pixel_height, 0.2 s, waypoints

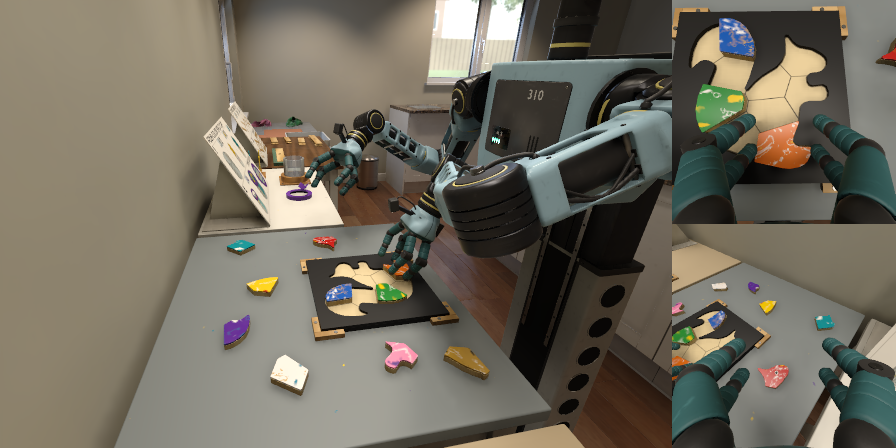R -23 262 848, -52 57 -63, -77 0 64, 79, tips 19 -48 131, 19 48 131, -19 48 131, -19 -48 131. L 132 385 657, -48 87 -9, -17 0 99, 59, tips 19 38 131, 19 -37 131, -19 -38 131, -19 38 131. Base. Camera 422, 0 41 91, 100 -1 0

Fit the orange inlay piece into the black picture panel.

R325181160500500500499t500500500i500500500m500500500r500499500 L394262037501500500501t500500500i500499500m500511499r500490499 B501500500
